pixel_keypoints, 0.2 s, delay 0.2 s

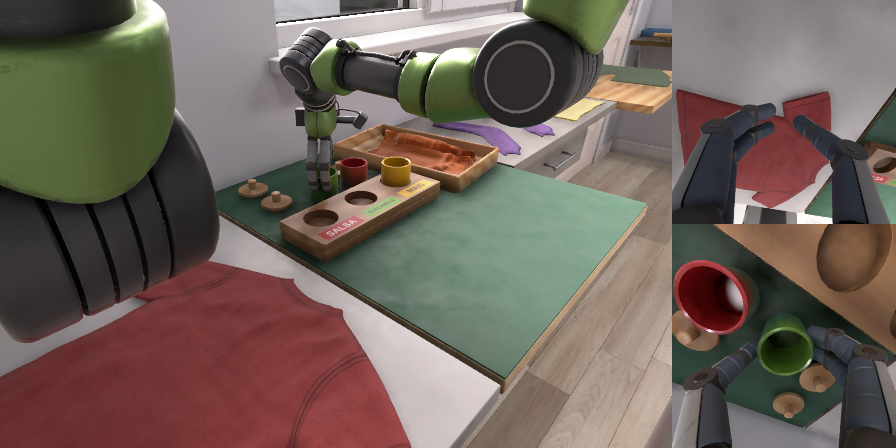R -24 -92 841, 3 87 49, -13 49 -86, 48, tips 0 -32 145, 12 33 146, -12 32 146. L -313 -17 553, 3 87 50, 55 -43 72, 19, tips 0 19 145, 12 -17 146, -12 -17 147. Base. Camera 1173, -3 -87 -50

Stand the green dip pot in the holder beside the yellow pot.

R486312474490400469486415484t500513498i500488499m500490499 L224341500t500500500i500500500m500499500 B500500500
